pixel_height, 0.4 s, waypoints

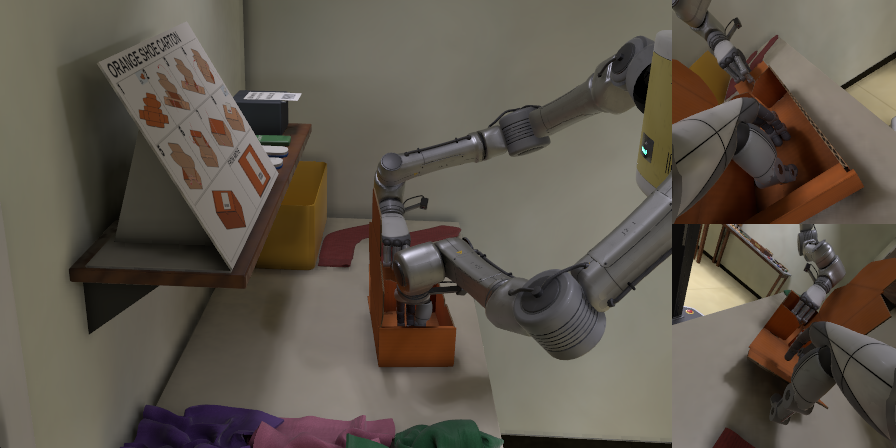R 155 771 1708, 0 97 -22, 3 -22 -97, 39, tips 13 13 128, 17 89 129, 7 47 80, -11 43 71. L 170 785 1435, 0 100 0, -1 0 -100, 38, tips 14 -22 133, 25 -77 134, 6 -76 134, -11 -79 132. Base. Camera 803, 0 35 94, 100 -1 0

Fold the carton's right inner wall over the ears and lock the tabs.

R397277030500500500499t500500500i500500500m500500500r500500500 L415346001500500500485t501491499i499504500m500500500r500500500 B500500500
